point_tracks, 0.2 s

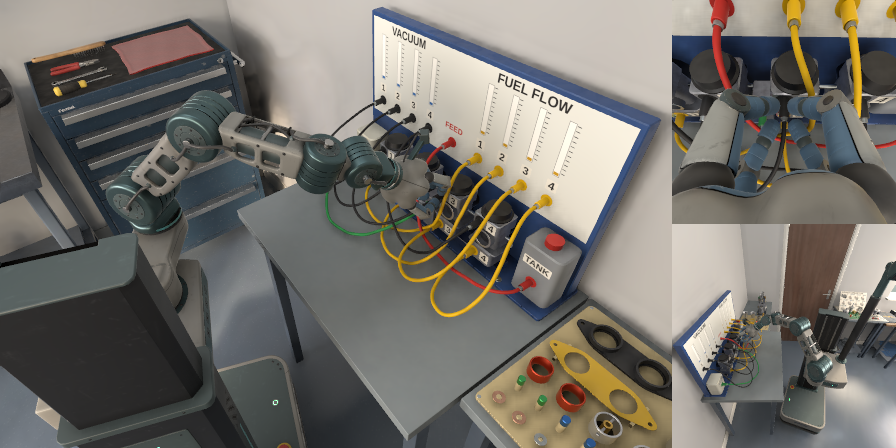R 212 -69 971, 66 15 73, 4 97 -24, 22, tips 0 -20 157, 19 0 157, 0 21 157, -21 0 157. Base. Camera 800, -7 -72 -70
0: (401.0, 179.4, 0.883)
1: (430.3, 182.7, 0.976)
2: (432.1, 200.8, 0.966)
3: (0.000, -0.020, 0.157)
4: (0.019, 0.000, 0.157)
5: (0.000, 0.021, 0.157)
6: (-0.021, 0.000, 0.157)
base: (0.000, 0.000, 0.000)

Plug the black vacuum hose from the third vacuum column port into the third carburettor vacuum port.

0: (390.1, 175.7, 0.857)
1: (421.1, 177.8, 0.951)
2: (423.2, 199.6, 0.939)
3: (0.000, -0.024, 0.157)
4: (0.023, 0.000, 0.158)
5: (0.000, 0.025, 0.157)
6: (-0.025, 0.000, 0.157)
